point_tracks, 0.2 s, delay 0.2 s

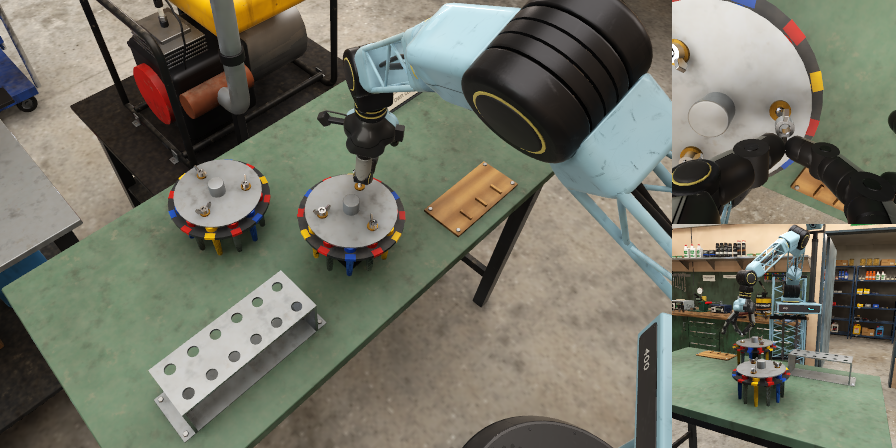R 69 -111 1111, 3 53 85, 30 -81 50, 0, tips 0 -11 175, 30 94 176, 0 11 177, -30 100 175. Base. Camera 1036, 0 -59 -80
0: (369.1, 131.6, 1.010)
1: (366.5, 173.8, 1.106)
2: (369.0, 166.6, 1.116)
3: (0.000, -0.011, 0.175)
4: (0.030, 0.094, 0.176)
5: (0.000, 0.011, 0.177)
6: (-0.030, 0.100, 0.175)
base: (0.000, 0.000, 0.000)

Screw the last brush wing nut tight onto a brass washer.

0: (368.0, 132.8, 1.011)
1: (365.1, 175.0, 1.107)
2: (367.7, 167.6, 1.117)
3: (0.000, -0.003, 0.172)
5: (0.000, -0.002, 0.172)
base: (0.000, 0.000, 0.001)
